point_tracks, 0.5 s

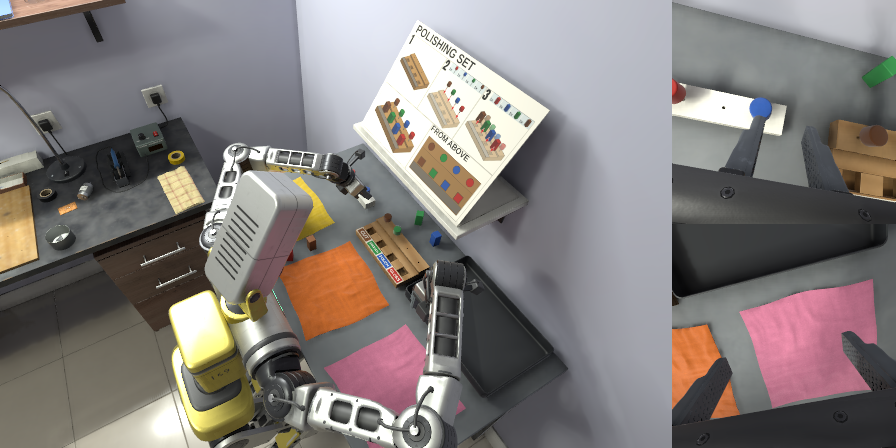R 222 236 980, 1 63 78, 48 68 -55, 110. L 95 -109 1382, 52 29 80, 48 68 -56, 38. Base. Camera 1881, -1 -63 -78
0: (438.5, 297.9, 0.887)
1: (413.0, 300.9, 1.016)
2: (446.1, 345.7, 0.944)
10: (345.4, 176.7, 1.285)
11: (367.8, 196.0, 1.366)
12: (358.9, 185.1, 1.398)
base: (0.000, 0.000, 0.000)

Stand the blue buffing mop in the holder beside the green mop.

0: (438.6, 298.0, 0.887)
1: (413.1, 301.0, 1.017)
2: (446.2, 345.8, 0.945)
10: (348.1, 175.7, 1.329)
11: (369.4, 194.6, 1.409)
12: (360.7, 184.0, 1.441)
